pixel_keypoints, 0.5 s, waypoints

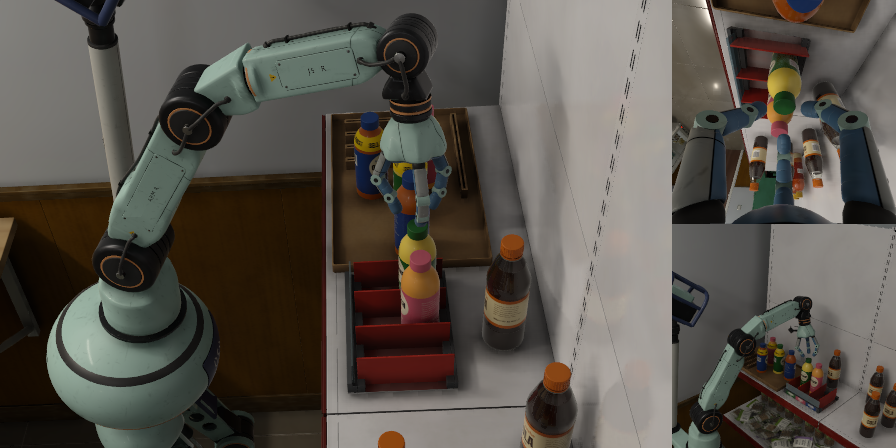R 120 -24 1419, 9 87 49, 92 12 -38, 45, tips 0 -31 146, 27 15 147, -27 15 146. Base. Camera 1199, -6 -71 -70

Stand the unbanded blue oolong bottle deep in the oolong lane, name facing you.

R580302561559396565589420552t500500500i500500500m500500500 B500500500
